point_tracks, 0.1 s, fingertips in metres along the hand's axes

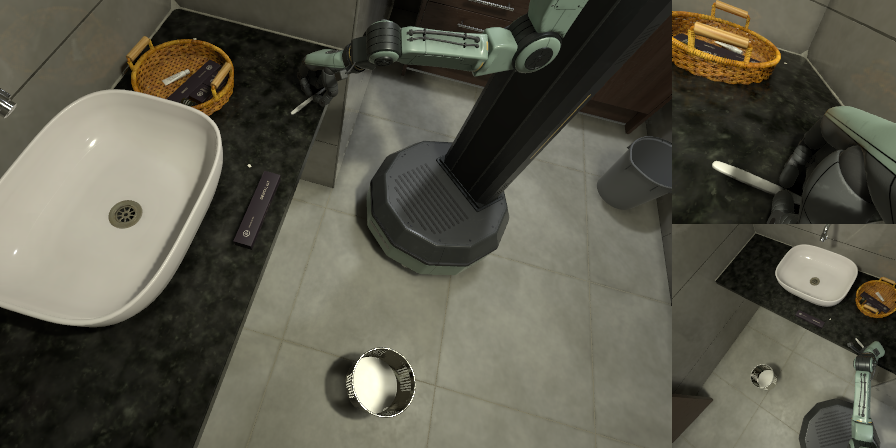R -63 -333 971, -28 53 80, -69 -69 22, 0, tips 22 41 129, 25 66 131, 8 52 80, -13 49 72. Camera 1485, 8 -43 -90
0: (322.8, 56.5, 0.875)
1: (313.8, 99.4, 0.969)
2: (308.7, 94.7, 0.973)
3 thumb: (0.022, 0.041, 0.129)
4 index: (0.025, 0.066, 0.131)
5 middle: (0.008, 0.052, 0.080)
6 ring: (-0.013, 0.049, 0.072)

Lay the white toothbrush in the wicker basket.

0: (321.3, 51.6, 0.863)
1: (312.3, 95.5, 0.957)
2: (307.1, 90.7, 0.961)
3 thumb: (0.023, 0.044, 0.127)
4 index: (0.026, 0.063, 0.129)
5 middle: (0.008, 0.053, 0.080)
6 ring: (-0.013, 0.050, 0.071)
